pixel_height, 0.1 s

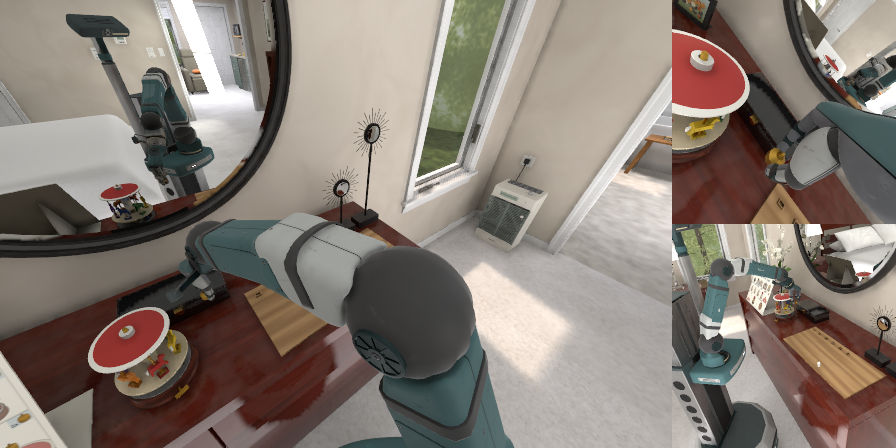R -315 491 377, 0 100 0, -81 0 59, 11, tips 15 29 124, 15 64 125, 6 45 63. Base. Camera 675, 0 60 80, 100 0 0

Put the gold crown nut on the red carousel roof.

R173299208500489501489t501510497i501490497m500500501 B500500500
